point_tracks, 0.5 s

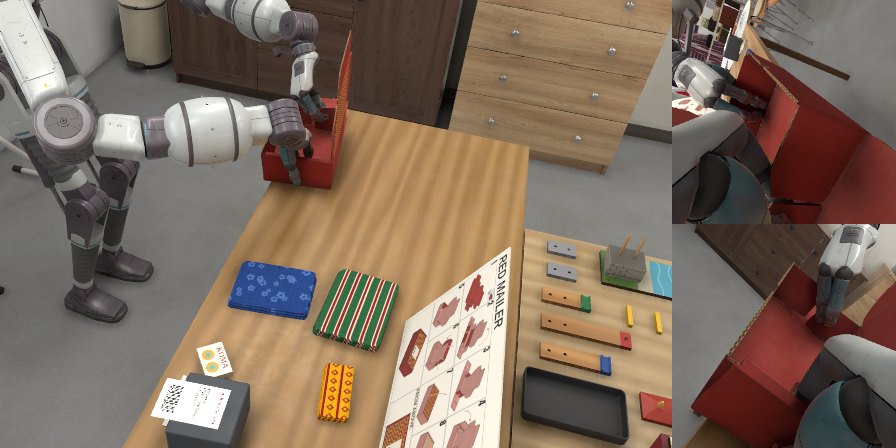R -93 -128 1671, 9 76 64, 19 -64 74, 8, tips 24 36 152, 29 59 154, 6 70 150. L -44 -302 1843, 48 74 47, 24 -63 74, 0, tips 15 -46 152, 26 -63 155, 7 -63 152. Base. Camera 1050, 8 -74 -66
0: (292.2, 132.5, 1.595)
1: (297.3, 175.8, 1.661)
2: (299.9, 169.4, 1.682)
3: (0.024, 0.036, 0.152)
4: (0.029, 0.059, 0.154)
5: (0.006, 0.070, 0.150)
10: (297.7, 79.2, 1.786)
11: (320.2, 113.6, 1.850)
12: (318.3, 117.2, 1.835)
13: (0.015, -0.046, 0.152)
14: (0.026, -0.063, 0.155)
15: (0.007, -0.063, 0.152)
base: (0.000, 0.000, 0.000)

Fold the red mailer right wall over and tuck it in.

0: (293.9, 133.9, 1.599)
1: (298.7, 176.3, 1.668)
2: (300.4, 171.7, 1.683)
3: (0.023, 0.066, 0.142)
4: (0.028, 0.041, 0.146)
5: (0.006, 0.069, 0.151)
10: (298.7, 83.6, 1.794)
11: (320.2, 117.9, 1.859)
12: (318.3, 121.5, 1.845)
13: (0.015, -0.045, 0.152)
14: (0.025, -0.063, 0.155)
15: (0.007, -0.064, 0.152)
